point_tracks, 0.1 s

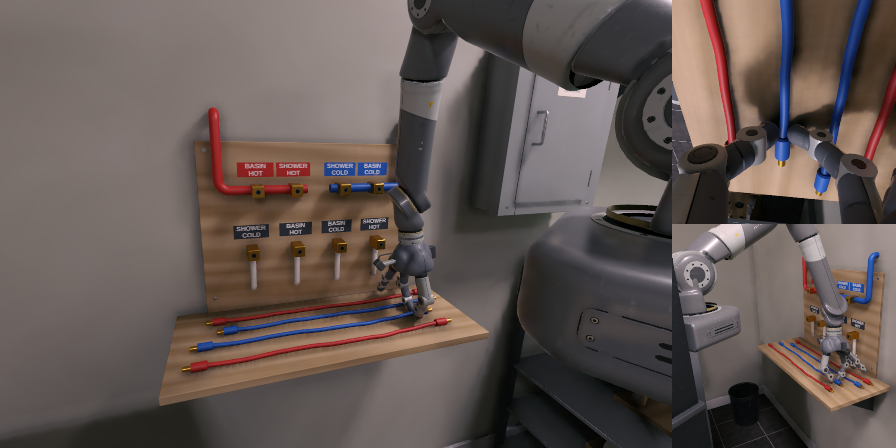R 198 210 844, 10 96 24, -33 -20 92, 7, tips 0 -17 176, 30 125 157, 0 14 177, -30 125 157. Camera 435, 3 -97 -25
0: (410.9, 261.8, 0.815)
1: (416.3, 308.5, 0.832)
2: (410.3, 303.9, 0.857)
3: (0.000, -0.017, 0.176)
4: (0.030, 0.125, 0.157)
5: (0.000, 0.014, 0.177)
6: (-0.030, 0.125, 0.157)

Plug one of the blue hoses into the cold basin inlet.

0: (411.6, 263.8, 0.814)
1: (416.2, 310.0, 0.834)
2: (411.9, 306.6, 0.852)
3: (0.000, -0.012, 0.174)
4: (0.030, 0.124, 0.158)
5: (0.000, 0.008, 0.175)
6: (-0.030, 0.124, 0.158)
